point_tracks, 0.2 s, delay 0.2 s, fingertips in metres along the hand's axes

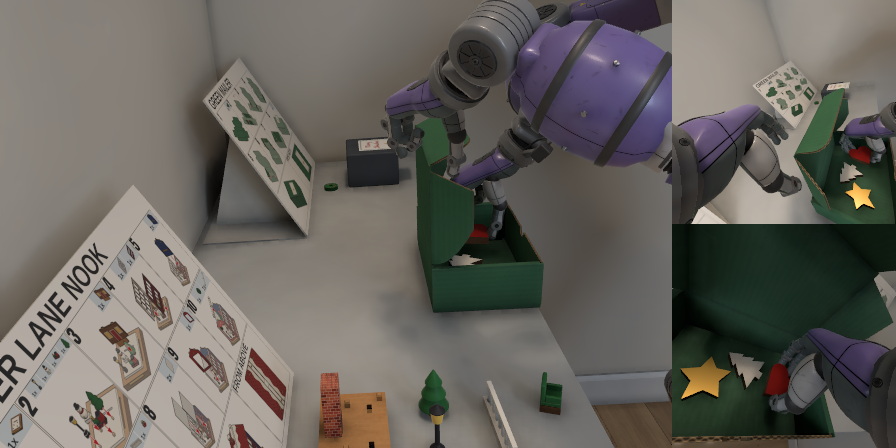R 221 9 1050, 5 91 40, -93 -10 35, 41, tips 15 17 124, 24 78 125, 6 70 125, -10 43 56. L 117 -86 819, 13 73 67, 68 42 -60, 62, tips 15 -8 124, 24 -85 125, 7 -85 125, -10 -40 67. Base. Camera 1273, -7 -91 -40
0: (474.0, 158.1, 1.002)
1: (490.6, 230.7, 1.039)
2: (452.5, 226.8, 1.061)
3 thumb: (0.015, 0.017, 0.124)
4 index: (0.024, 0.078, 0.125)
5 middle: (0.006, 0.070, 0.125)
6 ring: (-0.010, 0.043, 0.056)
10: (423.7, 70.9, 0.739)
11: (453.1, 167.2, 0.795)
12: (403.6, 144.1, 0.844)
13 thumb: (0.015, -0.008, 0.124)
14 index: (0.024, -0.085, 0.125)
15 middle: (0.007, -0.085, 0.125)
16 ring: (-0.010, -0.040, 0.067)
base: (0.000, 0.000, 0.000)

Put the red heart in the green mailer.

0: (473.9, 175.1, 1.014)
1: (485.7, 245.8, 1.054)
2: (457.0, 242.6, 1.070)
3 thumb: (0.017, 0.036, 0.121)
4 index: (0.022, 0.063, 0.123)
5 middle: (0.006, 0.065, 0.122)
6 ring: (-0.010, 0.042, 0.056)
10: (423.8, 70.9, 0.739)
11: (453.3, 167.1, 0.795)
12: (403.7, 144.0, 0.844)
